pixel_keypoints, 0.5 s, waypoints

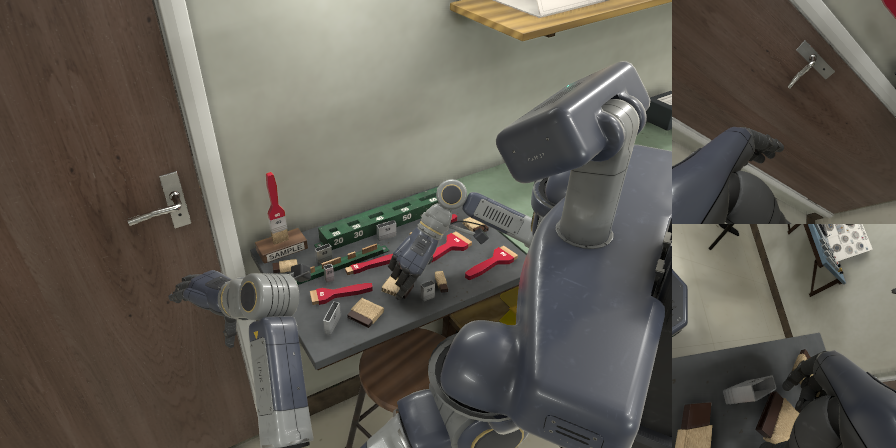R 164 141 1349, -22 67 71, -52 54 -66, 41, tips 15 8 125, 15 85 126, 6 43 74, -10 40 66, -21 39 60. L -222 163 1024, -30 67 68, 65 66 -37, 96, tips 15 12 123, 21 -106 124, 4 -106 125, -13 -107 122, -28 -104 102. Base. Camera 959, -7 -80 -60

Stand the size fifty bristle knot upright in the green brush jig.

R586545505574584501564603507t501508500i500490500m500500500r500500500l501499499 L386574500 B500500500
